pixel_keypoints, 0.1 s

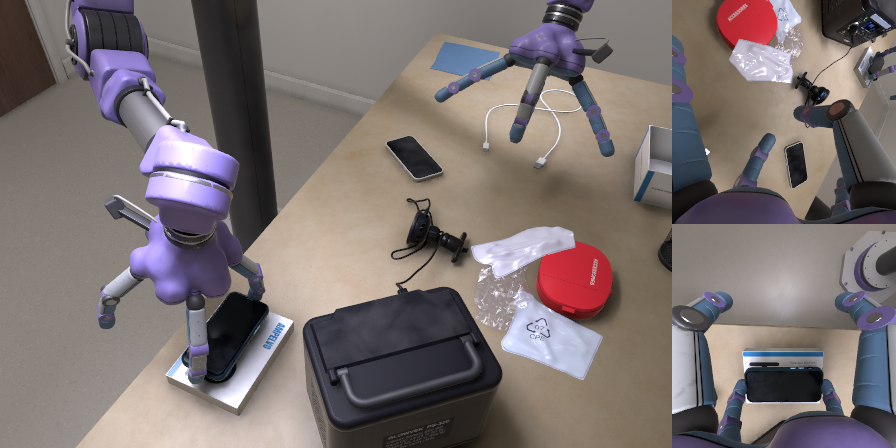R -216 117 825, -23 61 76, 92 -11 37, 185, tips 0 -102 179, 101 0 179, 2 103 179, -103 -2 179. L 313 -160 1001, -33 93 17, -30 7 -95, 46, tips 0 33 179, 146 0 157, 0 -33 179, -146 0 157. Camera 736, 0 -71 -70

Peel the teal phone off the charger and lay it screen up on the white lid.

R352549500278638504413605496t500500500i500500500m465455498r549534499 L706260500679358503679363498i500500500m500500500r500500500
